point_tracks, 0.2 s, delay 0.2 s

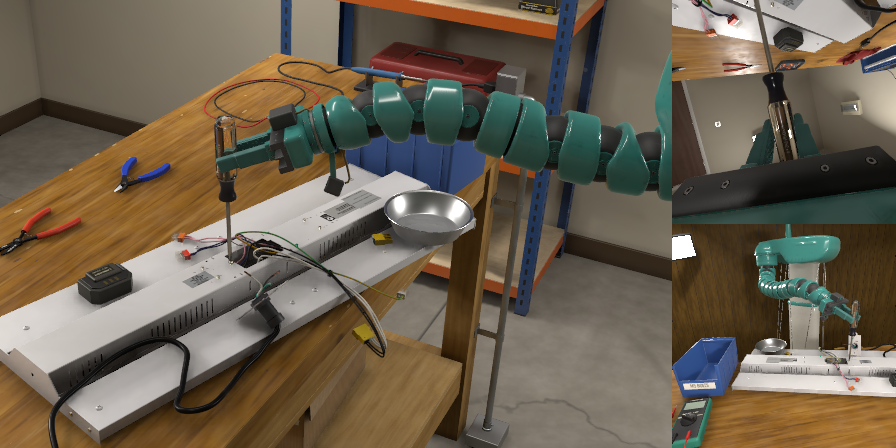R -153 -93 1348, -95 28 14, 1 49 -87, 25. Camera 808, 3 -87 -49
0: (307.2, 132.6, 1.332)
1: (227.9, 150.4, 1.368)
2: (225.2, 164.1, 1.329)

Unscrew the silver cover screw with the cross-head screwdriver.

0: (311.1, 132.7, 1.350)
1: (230.5, 158.2, 1.359)
2: (231.8, 164.6, 1.342)
